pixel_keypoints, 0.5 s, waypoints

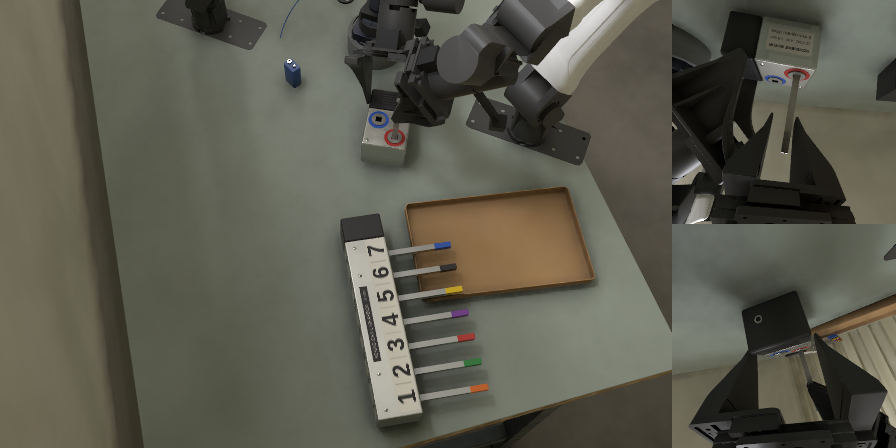R 91 -200 1142, -10 95 31, 96 17 -23, 75. L 98 -169 1056, -77 7 63, -27 86 -43, 28. Camera 985, -1 -45 -89

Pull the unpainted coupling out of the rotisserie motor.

R569211516528315510584331520 L630308505555351502562313503
